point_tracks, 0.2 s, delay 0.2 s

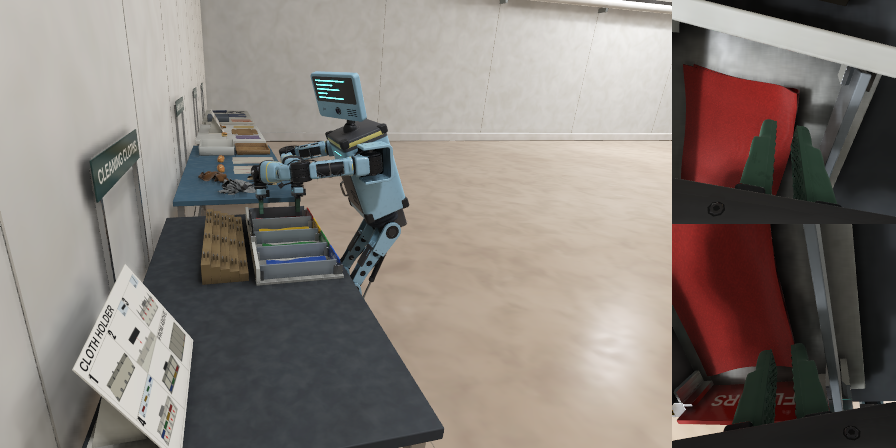R -206 -76 2210, 2 99 13, -25 -13 96, 14. L -392 -64 2162, 2 99 14, -25 -13 96, 14. Base. Camera 743, 4 -94 -34
0: (295.9, 186.4, 2.194)
1: (297.2, 209.1, 2.193)
2: (296.1, 208.6, 2.226)
10: (259.4, 187.9, 2.146)
11: (260.1, 210.4, 2.179)
12: (260.6, 211.1, 2.146)
base: (0.000, 0.000, 0.000)

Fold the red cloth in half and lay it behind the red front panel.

0: (296.3, 178.8, 2.174)
1: (297.2, 201.8, 2.182)
2: (296.1, 200.9, 2.214)
10: (259.3, 180.0, 2.126)
11: (259.8, 202.6, 2.166)
12: (260.4, 203.5, 2.133)
